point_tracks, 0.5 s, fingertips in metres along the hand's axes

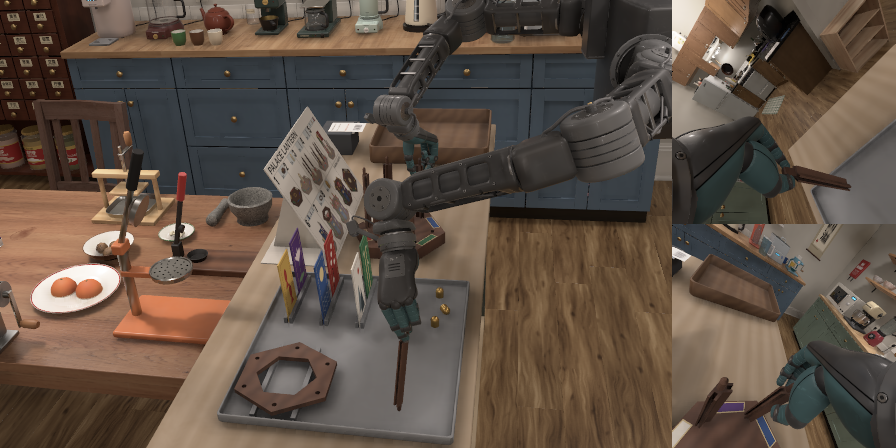R 214 -139 1915, 8 88 47, 71 -38 59, 28, tips 15 25 124, 24 68 125, 6 68 125, -10 40 64. L 118 181 1264, 31 86 41, 22 -48 85, 2, tips 15 -33 125, 16 -56 125, 7 -44 68, -10 -42 60. Base. Camera 988, -7 -87 -48
0: (417.1, 124.7, 1.859)
1: (412.5, 172.0, 1.901)
2: (424.5, 165.7, 1.929)
3 thumb: (0.015, 0.025, 0.124)
4 index: (0.024, 0.068, 0.125)
5 middle: (0.006, 0.068, 0.125)
6 ring: (-0.010, 0.040, 0.064)
10: (384.6, 271.1, 1.215)
11: (405.7, 326.5, 1.273)
12: (403.9, 334.2, 1.254)
13 thumb: (0.015, -0.033, 0.125)
14 index: (0.016, -0.056, 0.125)
15 middle: (0.007, -0.044, 0.068)
16 ring: (-0.010, -0.042, 0.060)
base: (0.000, 0.000, 0.000)

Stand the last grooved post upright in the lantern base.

0: (416.8, 105.4, 1.835)
1: (412.0, 153.9, 1.877)
2: (424.4, 147.7, 1.905)
4 index: (0.023, 0.068, 0.125)
6 ring: (-0.010, 0.040, 0.065)
10: (388.6, 260.3, 1.203)
11: (410.6, 316.7, 1.260)
12: (409.0, 323.8, 1.243)
13 thumb: (0.016, -0.039, 0.123)
14 index: (0.016, -0.053, 0.124)
15 middle: (0.007, -0.044, 0.067)
16 ring: (-0.010, -0.042, 0.059)
